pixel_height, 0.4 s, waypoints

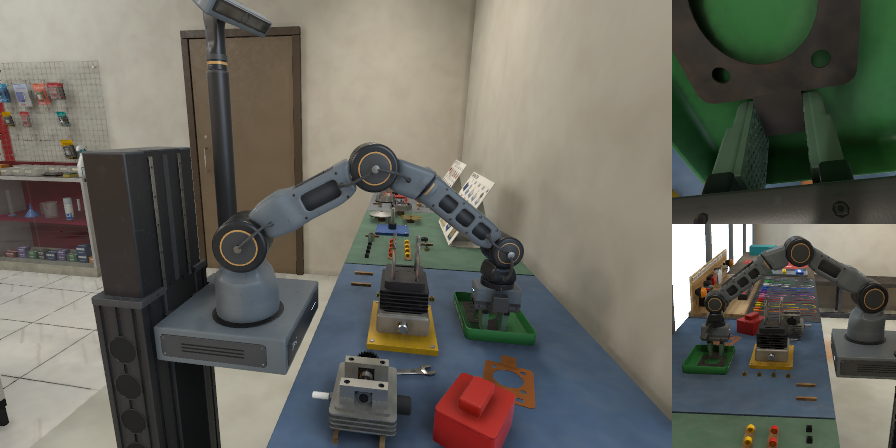R 365 436 766, 0 100 -1, 99 0 -16, 28. Base. Camera 456, 0 25 97, 100 -1 0

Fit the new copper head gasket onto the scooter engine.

R491325020500500500515 B500500500
